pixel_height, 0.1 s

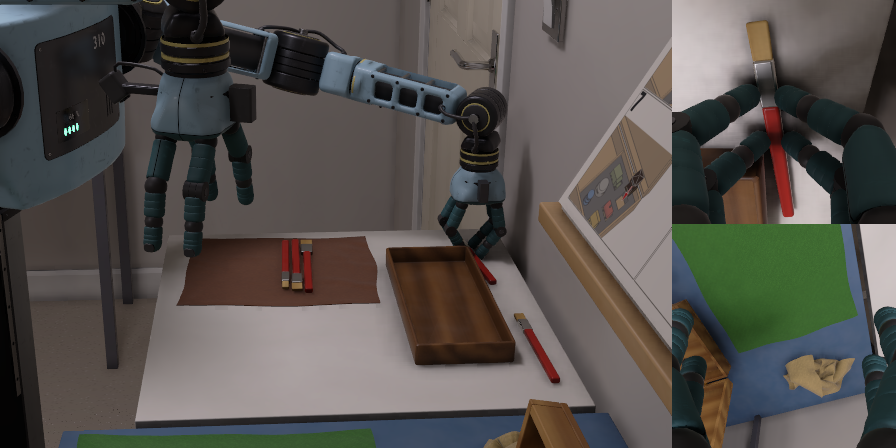R -120 355 912, 0 100 0, 27 0 96, 112, tips 19 -66 131, 19 66 131, -19 66 131, -19 -66 131. L 226 663 1567, 0 100 -1, 100 0 8, 8, tips 19 2 128, 19 -23 130, -19 -17 131, -19 6 131. Base. Camera 678, 0 37 93, 100 -1 0

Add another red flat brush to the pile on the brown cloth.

R201212323 L473244017500500500492t500497498i500505499m500515495r500486493 B500500500
